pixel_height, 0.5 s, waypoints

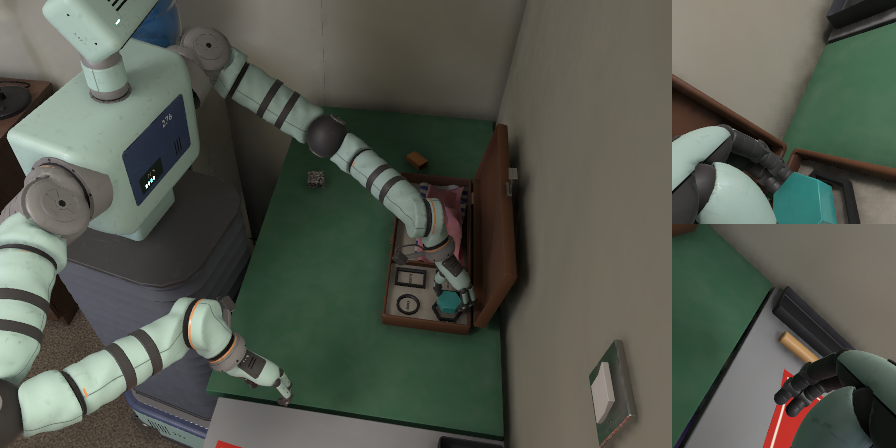R -133 903 423, 0 100 0, 92 0 -39, 44, tips 13 11 104, 18 68 105, 3 68 105. L 224 967 649, 0 100 0, -77 0 64, 39, tips 13 -13 104, 17 -64 105, 3 -64 105. Base. Camera 1025, -1 75 67, 100 2 0

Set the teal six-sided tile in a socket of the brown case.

R267388122t500500500i501500500 L448302044500503500485t501483497i500511498m500507499 B500500500
